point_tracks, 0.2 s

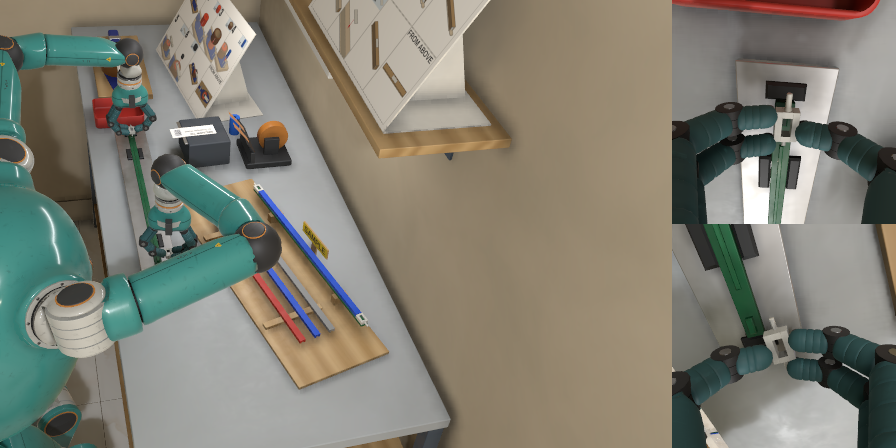R -368 72 1810, -12 76 64, 99 2 17, 10, tips 0 -17 130, 12 11 131, -12 9 131. L -539 -241 2155, -13 76 64, 94 -12 33, 12, tips 0 17 129, 12 -13 130, -12 -13 131. Base. Camera 1310, 13 -75 -64
0: (168.5, 213.7, 1.734)
1: (161.9, 255.3, 1.807)
2: (175.7, 255.5, 1.812)
3: (0.000, -0.017, 0.130)
4: (0.012, 0.011, 0.131)
5: (-0.012, 0.009, 0.131)
10: (128.9, 92.2, 2.078)
11: (136.6, 130.9, 2.160)
12: (124.1, 131.9, 2.150)
13: (0.000, 0.017, 0.129)
14: (0.012, -0.013, 0.130)
15: (-0.012, -0.013, 0.131)
base: (0.000, 0.000, 0.000)

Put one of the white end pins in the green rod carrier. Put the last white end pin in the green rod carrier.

0: (159.1, 211.5, 1.740)
1: (155.3, 252.6, 1.816)
2: (164.5, 252.9, 1.819)
3: (0.000, -0.013, 0.128)
4: (0.012, 0.008, 0.129)
5: (-0.012, 0.007, 0.130)
10: (128.9, 92.4, 2.078)
11: (134.2, 131.0, 2.158)
12: (126.4, 131.7, 2.152)
13: (0.000, 0.013, 0.127)
14: (0.012, -0.011, 0.130)
15: (-0.012, -0.011, 0.129)
